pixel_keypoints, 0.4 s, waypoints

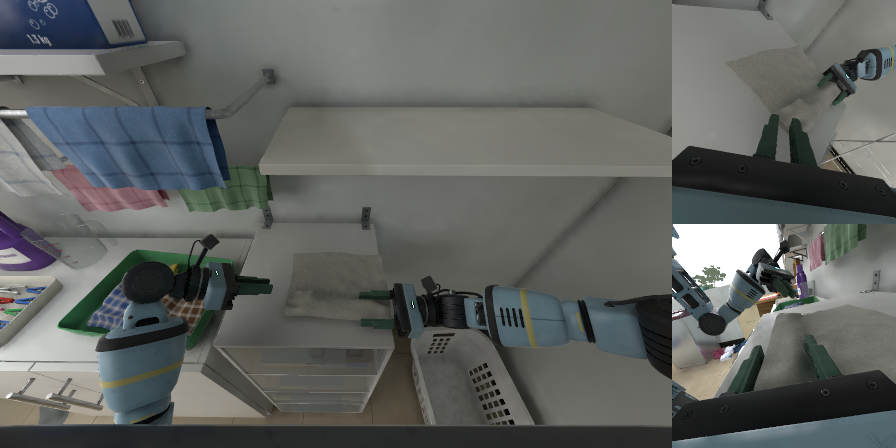R 67 198 525, -100 -2 2, 3 -69 73, 55. L -163 143 515, 80 20 57, 51 29 -81, 16. Base. Head 0 43. Camera 1397, 0 -73 -68

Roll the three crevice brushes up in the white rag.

R579626501529644509527607493 L370587500 B500500500 E499500
